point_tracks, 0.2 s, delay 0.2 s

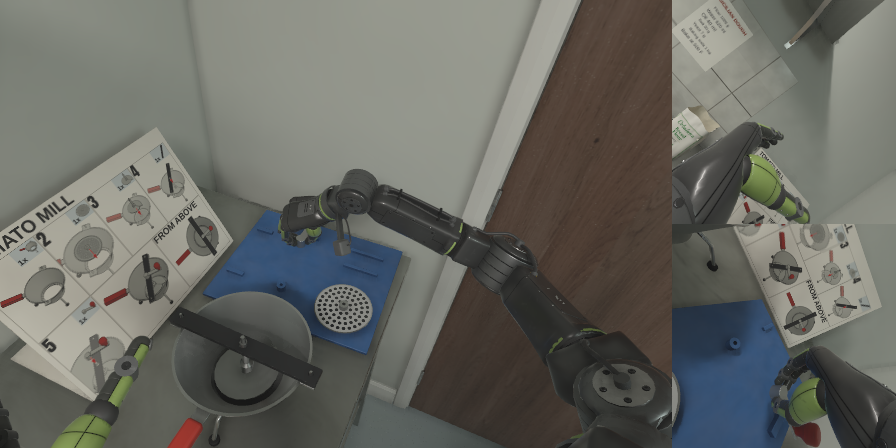R -79 34 922, -6 45 89, -100 -9 -2, 14, tips 16 31 124, 23 59 125, 7 59 126, -9 40 58, -21 40 52. L -217 102 330, -13 -77 63, 98 2 22, 96, tips 15 12 123, 21 -106 124, 4 -106 125, -13 -107 122, -28 -104 102. Camera 727, 7 -73 -68
0: (298.1, 212.5, 0.815)
1: (306.8, 239.1, 0.922)
2: (291.5, 237.7, 0.921)
3: (0.016, 0.031, 0.124)
4: (0.023, 0.059, 0.125)
5: (0.007, 0.059, 0.126)
6: (-0.009, 0.040, 0.058)
7: (-0.021, 0.040, 0.052)
10: (0.1, 543.7, 0.254)
11: (137.4, 349.5, 0.342)
12: (-28.7, 356.4, 0.317)
13: (0.015, 0.012, 0.123)
14: (0.021, -0.106, 0.124)
15: (0.004, -0.106, 0.125)
16: (-0.013, -0.107, 0.122)
17: (-0.028, -0.104, 0.102)

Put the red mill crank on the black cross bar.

0: (297.5, 211.4, 0.809)
1: (303.2, 237.9, 0.916)
2: (294.1, 237.1, 0.916)
3: (0.017, 0.050, 0.118)
4: (0.022, 0.050, 0.122)
5: (0.005, 0.047, 0.120)
6: (-0.010, 0.041, 0.057)
7: (-0.021, 0.041, 0.052)
10: (0.3, 543.5, 0.254)
11: (137.5, 349.4, 0.343)
12: (-28.5, 356.3, 0.317)
